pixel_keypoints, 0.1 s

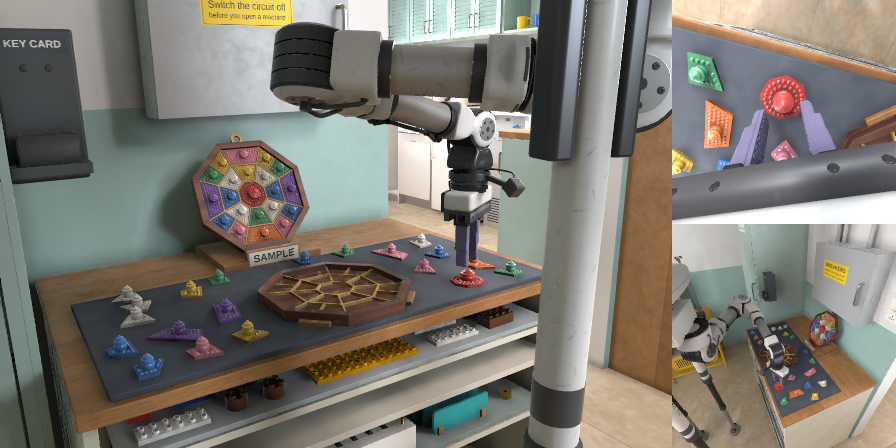R 231 56 1013, 2 97 25, -53 22 -82, 36. Base. Camera 365, -3 -97 -24

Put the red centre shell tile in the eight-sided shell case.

R631453501
